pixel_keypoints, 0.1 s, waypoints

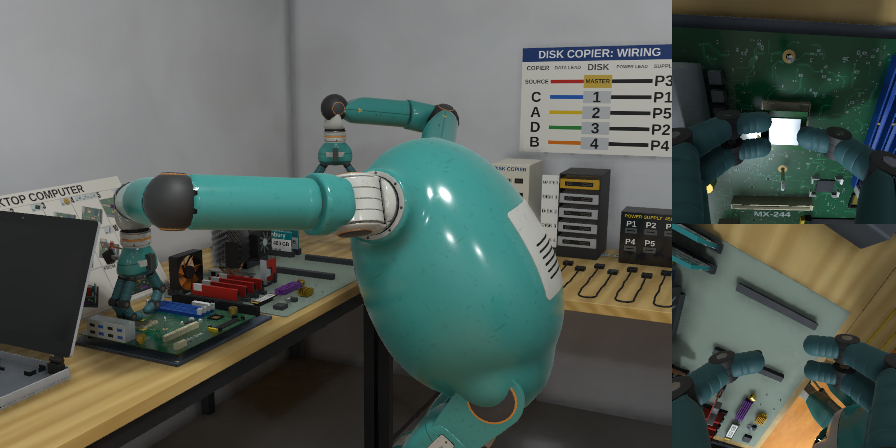R -1 -71 2023, 1 98 20, 100 -2 3, 30, tips 0 -24 130, 12 23 131, -12 23 131. L -386 184 1512, 1 98 20, 48 -18 85, 19, tips 0 19 130, 12 -18 130, -12 -17 130. Base. Camera 500, -1 -98 -19

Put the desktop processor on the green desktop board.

R498391500488459500509458500t500499500i500500500m500501500 L302551502311636497302641506t500495497i500503499m500504498
